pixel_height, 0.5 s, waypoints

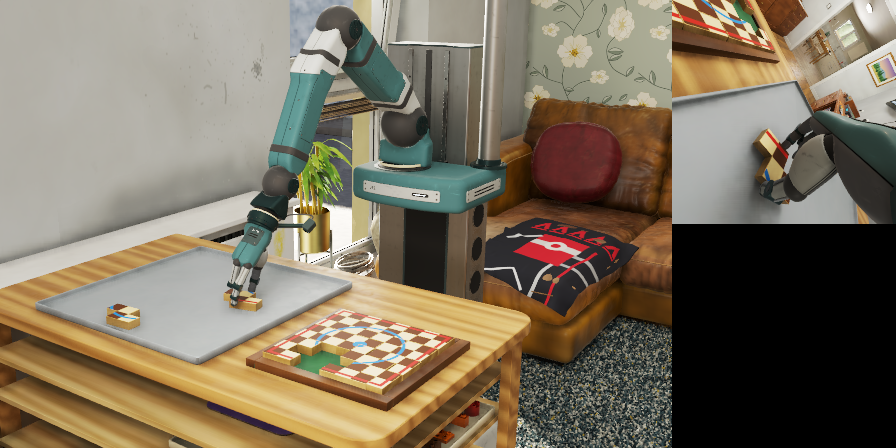R -186 583 1565, -21 97 9, -38 0 -93, 37, tips 15 10 124, 15 81 125, 7 43 74. Base. Camera 610, 0 27 96, 100 0 0

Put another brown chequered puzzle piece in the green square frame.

R242293026488531481485t501508500i500494500m500500494 B500500500
